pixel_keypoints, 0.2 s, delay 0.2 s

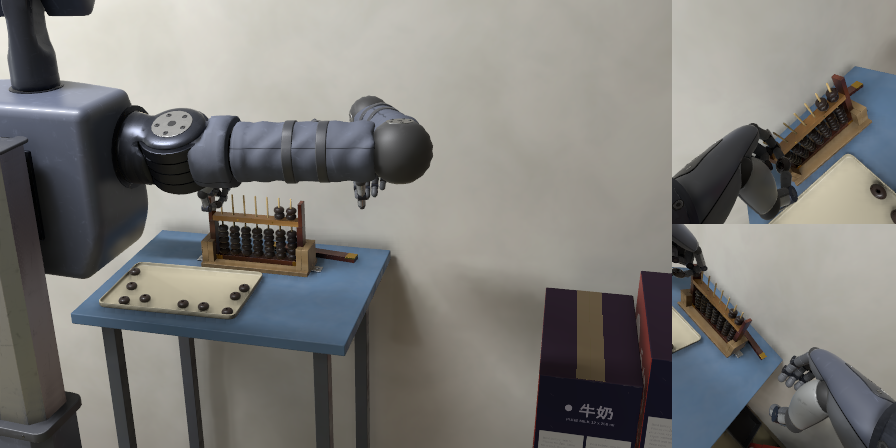R 50 -53 1731, 2 92 39, 1 -39 92, 33, tips 15 23 125, 21 71 125, 4 71 126, -12 72 122, -28 73 109. L -258 -31 1880, 2 92 39, -38 36 -85, 8, tips 18 -30 106, 18 -64 108, 7 -44 63, -10 -41 57, -22 -41 51. Camera 1707, -2 -92 -39

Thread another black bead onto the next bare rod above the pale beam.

R523372500524466502524452499t500500500i500500500m500500500r500500500l500500500 L416372509418453511422448507t500494497i501507497m500500499r500499499l501500500
